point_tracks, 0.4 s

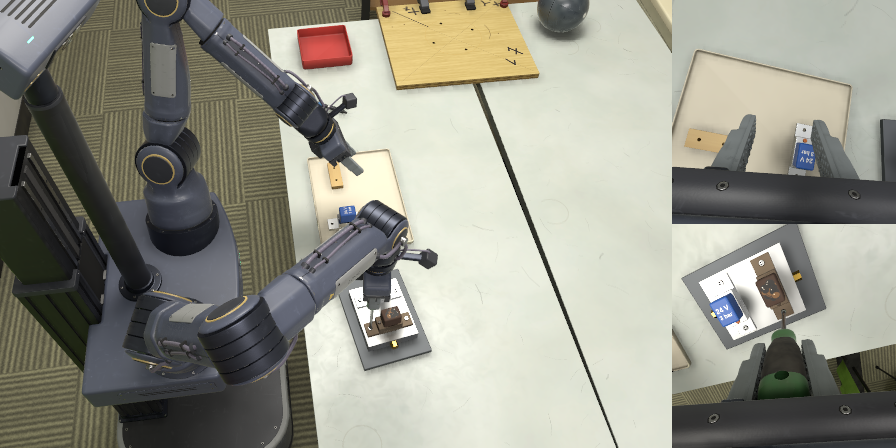R 72 134 1165, 0 58 82, -3 81 -58, 32. L 40 -142 1390, 54 42 73, 26 74 -62, 51. Base. Camera 1220, 0 -58 -82
0: (376.5, 260.0, 1.067)
1: (373.1, 281.7, 1.180)
2: (373.2, 305.7, 1.150)
10: (323.1, 131.9, 1.302)
11: (357.0, 170.7, 1.368)
12: (348.3, 149.6, 1.412)
base: (0.000, 0.000, 0.000)

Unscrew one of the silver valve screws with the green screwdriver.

0: (376.3, 258.3, 1.063)
1: (374.3, 287.9, 1.166)
2: (372.3, 297.4, 1.154)
10: (323.2, 131.9, 1.302)
11: (357.1, 170.7, 1.368)
12: (348.3, 149.7, 1.412)
